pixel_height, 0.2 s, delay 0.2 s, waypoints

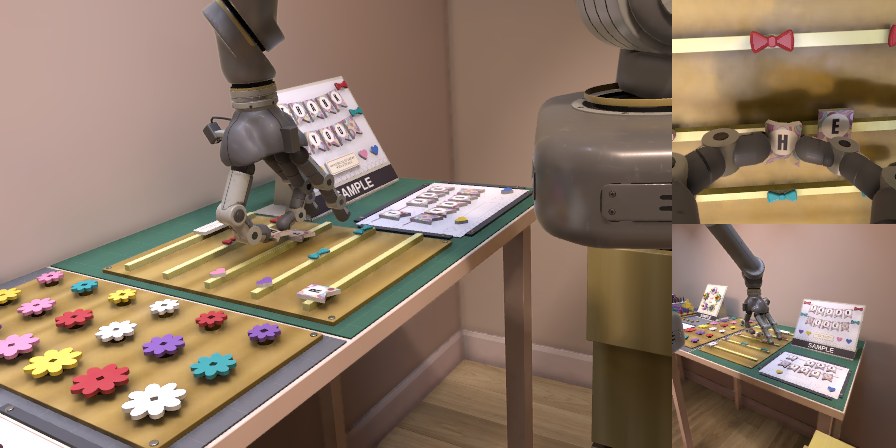R -112 292 916, 2 100 3, 66 -4 75, 18, tips 0 -23 158, 30 107 169, 0 19 160, -30 108 170. Camera 321, -3 30 95, 100 9 0

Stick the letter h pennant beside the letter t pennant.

R335190062500500500499t500500499i500513492m500500499r500512491
